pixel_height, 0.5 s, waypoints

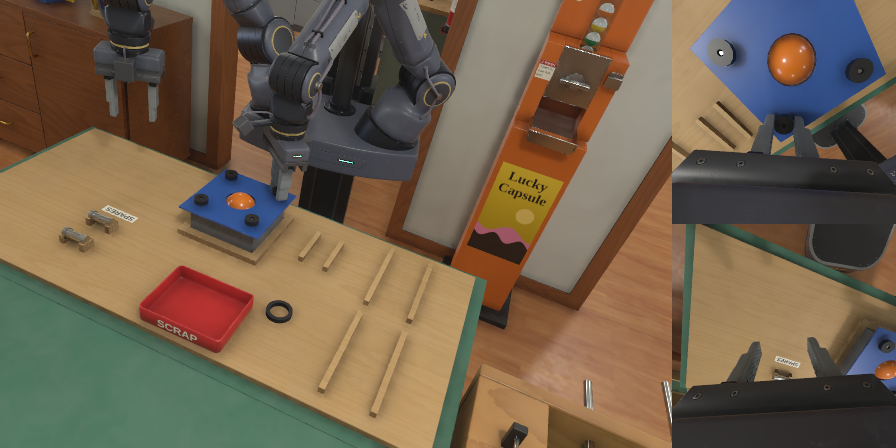R -305 470 900, 0 100 0, 100 0 6, 60. L -11 540 818, 0 100 0, -43 0 90, 24. Base. Camera 634, 11 59 80, 98 -18 0

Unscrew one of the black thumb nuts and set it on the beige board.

R133111164 L278185100500440500476 B500500500
